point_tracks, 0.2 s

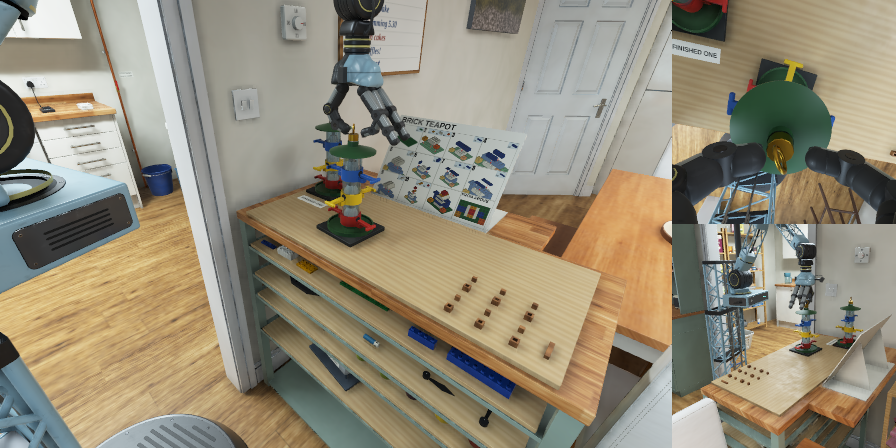R 46 -222 794, 0 88 48, 82 27 -50, 34, tips 0 -28 157, 30 119 162, 0 29 160, -30 121 160. Camera 471, 1 -88 -48
0: (355.0, 80.1, 0.736)
1: (344.4, 131.6, 0.807)
2: (362.9, 134.5, 0.780)
3: (0.000, -0.028, 0.157)
4: (0.030, 0.119, 0.162)
5: (0.000, 0.029, 0.160)
6: (-0.030, 0.121, 0.160)

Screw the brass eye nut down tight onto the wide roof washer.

0: (354.6, 81.8, 0.739)
1: (342.4, 132.8, 0.811)
2: (364.1, 136.2, 0.780)
3: (0.000, -0.037, 0.159)
4: (0.030, 0.124, 0.158)
5: (0.000, 0.027, 0.160)
6: (-0.030, 0.124, 0.157)
